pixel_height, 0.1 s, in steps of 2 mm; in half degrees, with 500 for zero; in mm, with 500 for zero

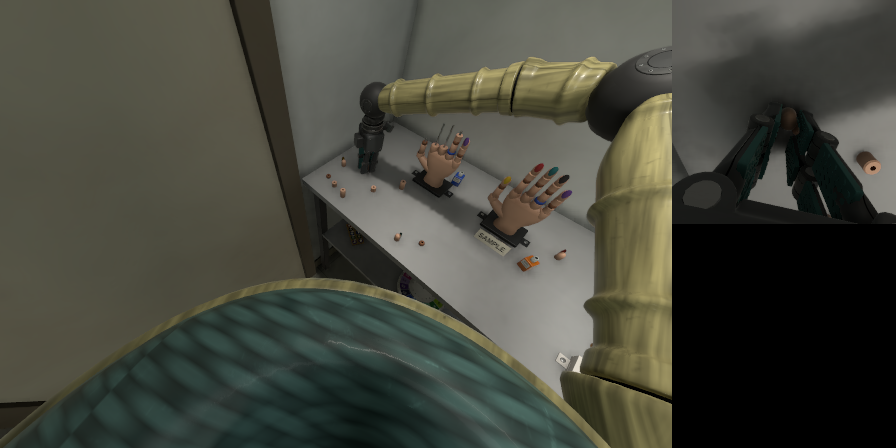R 106 585 640, 0 100 -1, 27 -1 -96, 17. Camera 1367, 0 83 56, 100 0 0

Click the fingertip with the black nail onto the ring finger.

R366164392500500500484
